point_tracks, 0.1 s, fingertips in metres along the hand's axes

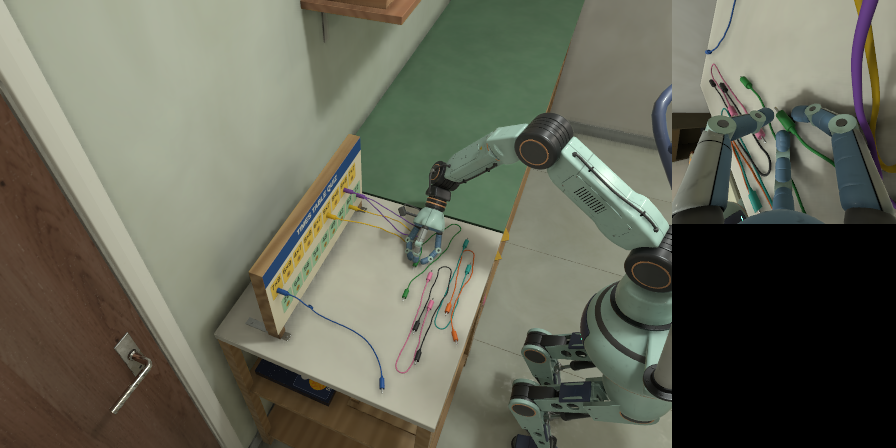R 237 99 1497, -32 95 3, 35 9 93, 25, tips 0 -22 147, 20 7 146, -16 8 145. Base. Camera 1198, -6 -68 -73
0: (429.9, 218.0, 1.493)
1: (415.1, 256.9, 1.476)
2: (418.1, 257.3, 1.518)
3 thumb: (0.000, -0.022, 0.147)
4 index: (0.020, 0.007, 0.146)
5 middle: (-0.016, 0.008, 0.145)
base: (0.000, 0.000, 0.000)

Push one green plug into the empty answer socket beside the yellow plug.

0: (430.4, 218.9, 1.494)
1: (415.4, 257.9, 1.474)
2: (418.9, 258.2, 1.521)
4 index: (0.019, 0.014, 0.147)
5 middle: (-0.021, 0.014, 0.148)
